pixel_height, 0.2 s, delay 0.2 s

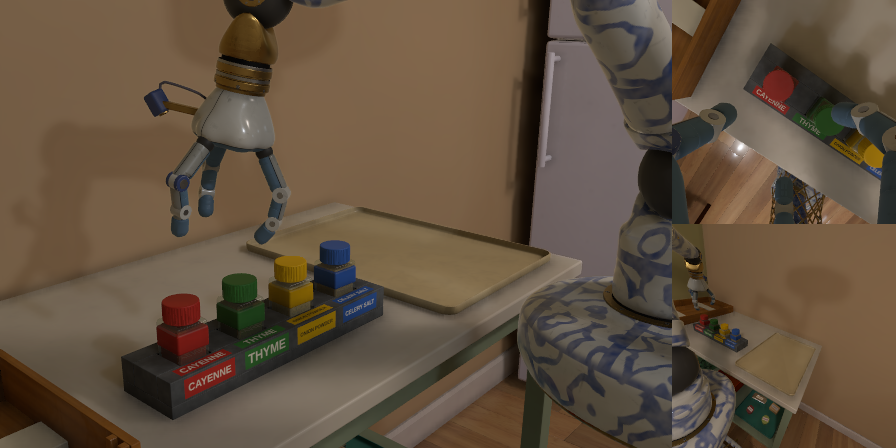R -134 236 783, -21 98 -2, 60 15 79, 89, tips 0 -52 146, 46 26 146, -46 27 146. Base. Camera 444, 0 29 96, 100 0 0

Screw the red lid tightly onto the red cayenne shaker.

done
